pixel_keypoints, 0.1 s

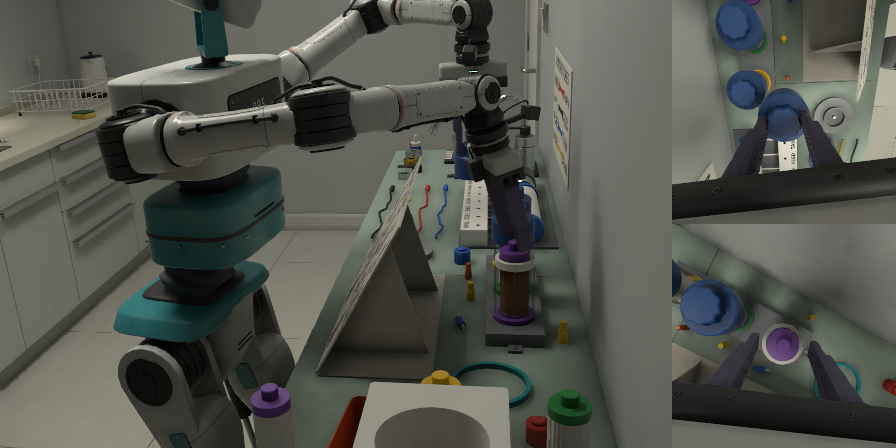R 308 20 1266, 32 88 35, 15 32 -94, 72. L 278 -159 1488, 7 94 33, -99 4 11, 47. Base. Camera 1444, -7 -94 -33

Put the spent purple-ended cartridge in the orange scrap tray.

R660439504667518505687545505 L635293500622383500649380500 B500500500
